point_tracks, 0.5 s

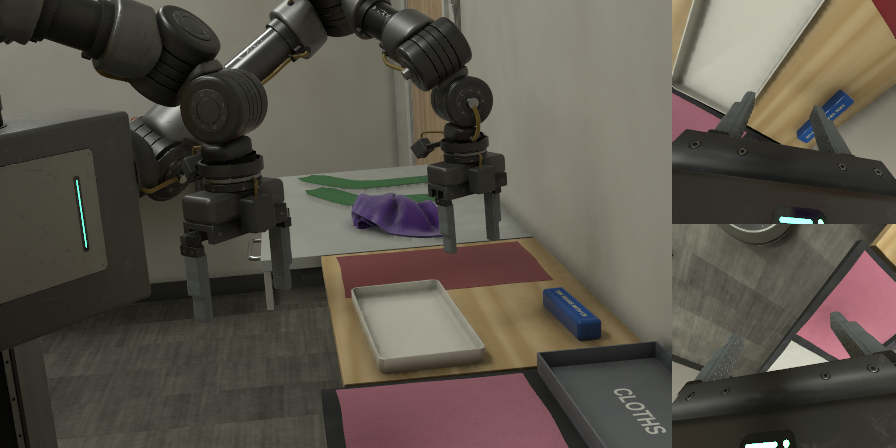R -101 77 1050, 7 97 25, 65 -24 73, 110. L 202 21 1418, 11 96 27, 86 -23 46, 70. Base. Camera 532, -7 -97 -25
0: (232.3, 186.6, 1.021)
1: (199.0, 310.5, 1.003)
2: (283.6, 276.4, 1.098)
10: (464.8, 158.7, 1.386)
11: (494.3, 230.4, 1.439)
12: (446.5, 244.5, 1.397)
base: (0.000, 0.000, 0.000)

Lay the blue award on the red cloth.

0: (232.4, 186.9, 1.020)
1: (199.0, 310.9, 1.003)
2: (283.7, 276.7, 1.097)
10: (543.4, 187.1, 1.401)
11: (580.4, 257.5, 1.437)
12: (523.8, 270.0, 1.427)
base: (0.000, 0.000, 0.001)
